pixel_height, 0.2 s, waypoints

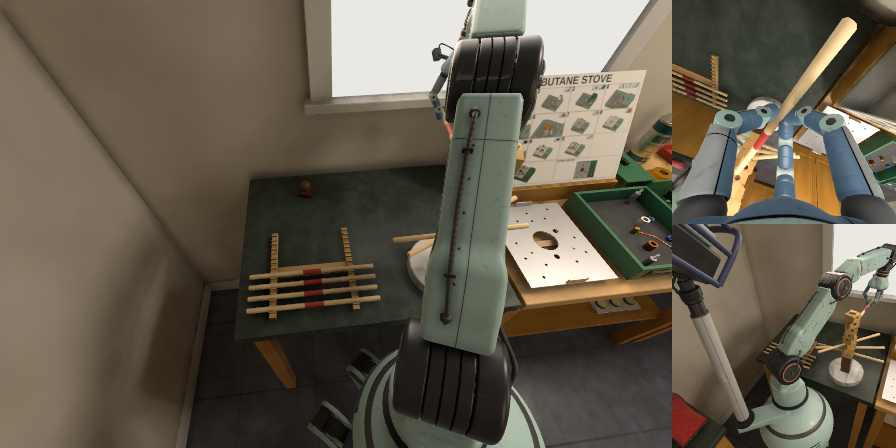R 277 393 669, -11 98 -17, 99 10 -2, 5, tips 0 -15 146, 5 6 143, -6 6 143. Base. Head -52 51. Camera 682, 0 78 63, 100 0 0

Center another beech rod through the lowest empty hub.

R465122270500526501495t500516492i486489490m513490490 B500500500
